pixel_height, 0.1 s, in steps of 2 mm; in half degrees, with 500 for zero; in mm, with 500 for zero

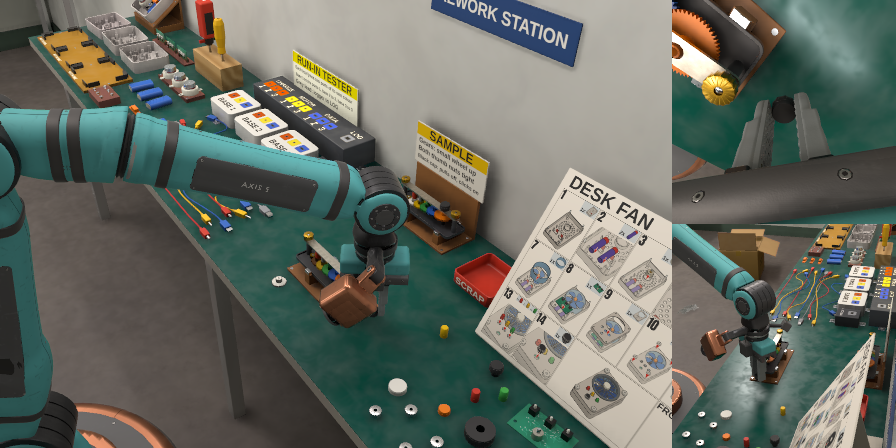R 62 786 814, 0 100 0, 100 0 -6, 20. Camera 1639, 0 60 80, 100 0 0

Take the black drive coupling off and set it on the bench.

R372321410500513500481
